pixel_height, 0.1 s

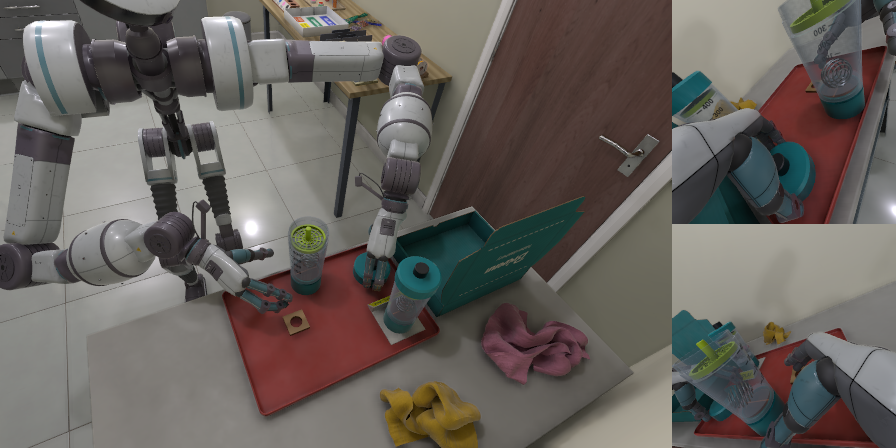R -74 745 496, 81 50 32, 37 -1 -93, 119, tips 21 -13 152, 29 127 154, 6 128 154. L 172 791 573, 0 100 0, 15 0 99, 89, tips 21 -3 153, 30 -113 155, 6 -113 154. Base. Camera 824, 7 74 67, 100 -9 0

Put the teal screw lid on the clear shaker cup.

R274274080500500500485t500509501i500496500m500490500 L372261050500500500485t502462497i499525499m501513499
